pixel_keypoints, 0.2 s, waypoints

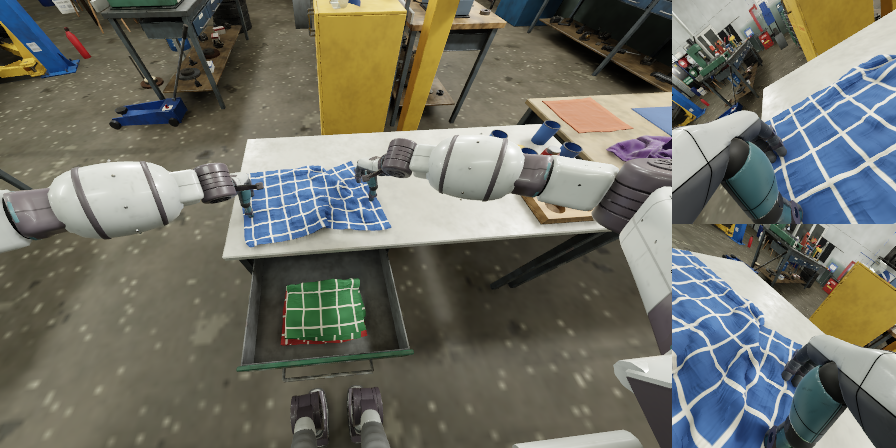R 111 -137 838, 0 54 84, -36 -78 51, 75, tips 21 8 154, 30 104 155, 6 105 155. L -308 -76 798, -1 55 84, 27 81 -53, 73, tips 21 -11 153, 29 -105 154, 6 -105 154. Base. Camera 1444, 0 -55 -83

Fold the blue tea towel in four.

R532408505533457507524433501t500502500i500495500m500495500 L401433505414480511412457499t501496500i500505500m500505500 B500500500
